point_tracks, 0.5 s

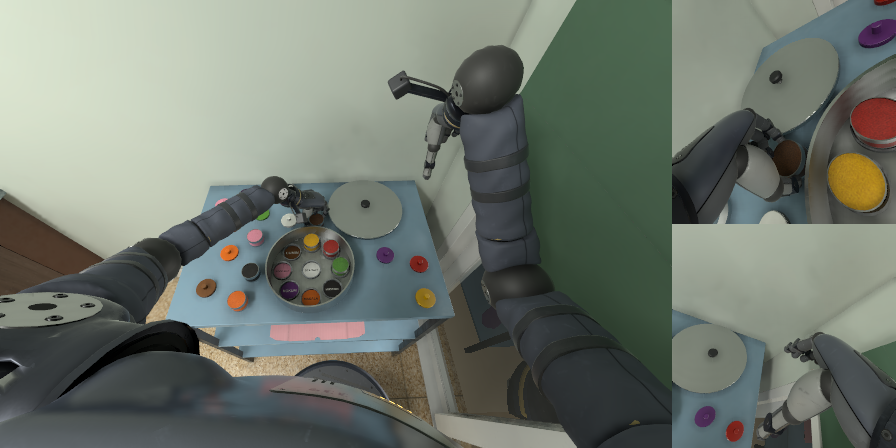R 194 -145 523, 0 57 82, 27 -79 55, 96, tips 15 -12 123, 21 106 124, 4 106 125, -13 107 122, -28 104 102. L -66 -16 848, 0 57 82, -83 46 -32, 29, tips 15 -16 124, 15 -76 125, 6 -43 72, -9 -40 64, -21 -39 58. Base. Camera 718, 0 -57 -82
0: (450.2, 96.0, 0.424)
1: (426.5, 172.0, 0.491)
2: (430.3, 136.2, 0.555)
3: (0.015, -0.012, 0.123)
4: (0.021, 0.106, 0.124)
5: (0.004, 0.106, 0.125)
6: (-0.013, 0.107, 0.122)
7: (-0.028, 0.104, 0.102)
10: (312.9, 194.6, 0.749)
11: (309.3, 221.6, 0.840)
12: (321.5, 215.0, 0.856)
13: (0.015, -0.016, 0.124)
14: (0.015, -0.076, 0.125)
15: (0.006, -0.043, 0.072)
16: (-0.009, -0.040, 0.064)
17: (-0.021, -0.039, 0.058)
base: (0.000, 0.000, 0.000)

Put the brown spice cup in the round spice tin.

0: (450.3, 96.0, 0.424)
1: (426.6, 172.0, 0.491)
2: (430.4, 136.2, 0.555)
10: (311.0, 185.5, 0.712)
11: (309.5, 213.9, 0.805)
12: (318.2, 209.0, 0.816)
13: (0.016, -0.033, 0.122)
14: (0.017, -0.058, 0.121)
15: (0.006, -0.044, 0.066)
16: (-0.010, -0.040, 0.058)
17: (-0.020, -0.040, 0.055)
